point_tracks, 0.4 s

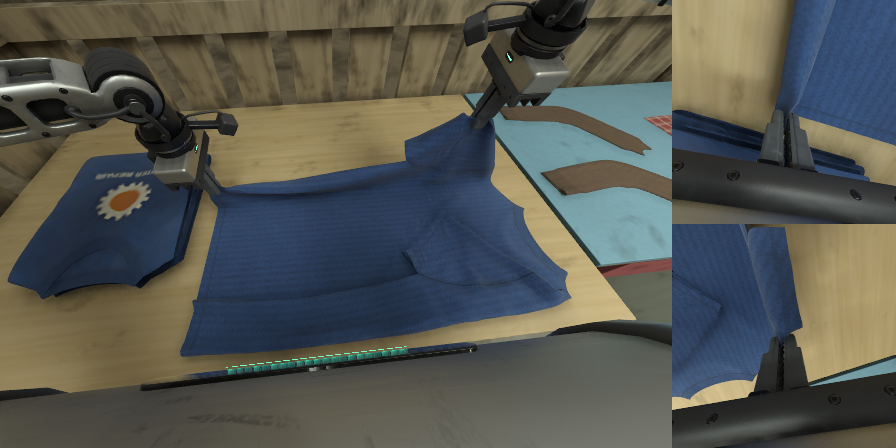R 256 -188 403, -2 37 93, -11 -92 37, 3. L -248 -74 452, -2 41 91, 12 91 -41, 4. Base. Head -6 57. Camera 1213, 0 -54 -84
0: (533.6, 44.2, 0.292)
1: (479.5, 123.4, 0.399)
2: (475.0, 113.7, 0.407)
10: (174.1, 142.2, 0.343)
11: (211.4, 191.3, 0.447)
12: (212.7, 181.3, 0.457)
base: (0.000, 0.000, 0.000)
head: (-0.100, 1.000)

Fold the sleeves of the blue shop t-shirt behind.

0: (543.5, 41.8, 0.278)
1: (484.2, 123.0, 0.387)
2: (480.3, 114.2, 0.394)
10: (172.4, 144.4, 0.338)
11: (210.9, 192.4, 0.444)
12: (212.1, 182.5, 0.453)
head: (-0.100, 0.998)
